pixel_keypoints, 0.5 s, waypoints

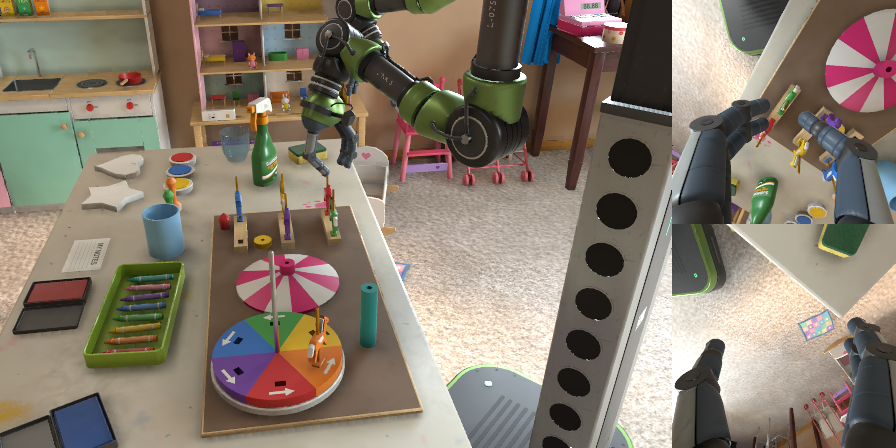R 99 -353 1689, -1 86 51, -76 -33 55, 126, tips 0 -75 146, 12 74 147, -12 74 147. L -4 -120 1233, 19 83 52, -78 45 -43, 30, tips 0 24 145, 12 -23 146, -12 -23 146. Base. Camera 707, 0 -87 -50

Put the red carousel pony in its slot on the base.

R537242500 L485346602481425602501419589t500500500i500500500m500501500 B499500500
